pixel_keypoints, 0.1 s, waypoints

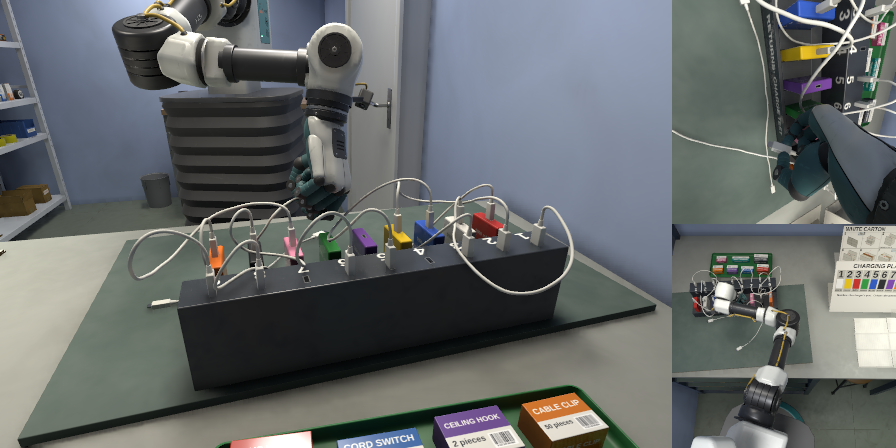R -59 -23 598, -65 64 41, 56 77 -31, 0, tips 18 37 105, 19 56 108, 7 45 63, -10 43 56, -22 41 51. Base. Camera 347, -2 -92 -39

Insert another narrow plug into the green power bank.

R518345481472448461477457446t503522487i505478484m500500500r500500501l500500500 B501500500
